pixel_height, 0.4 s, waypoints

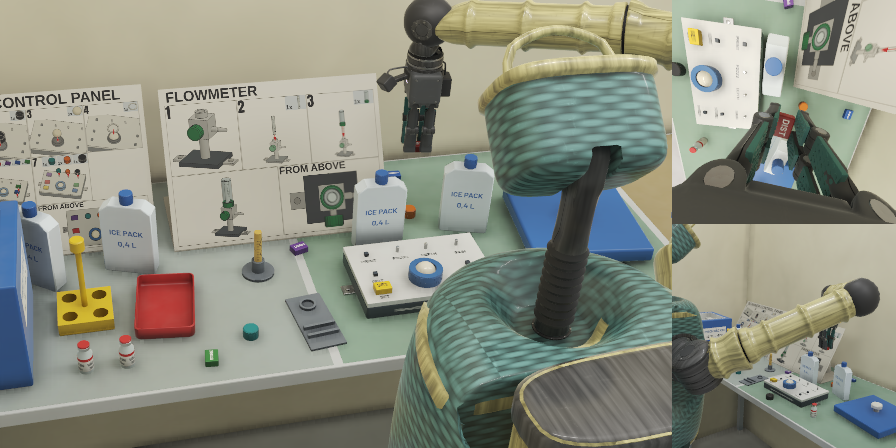R 185 894 1588, 0 100 1, -7 -1 100, 21. Camera 1109, 2 57 82, 100 -4 0

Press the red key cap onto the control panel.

R397168215499489500491
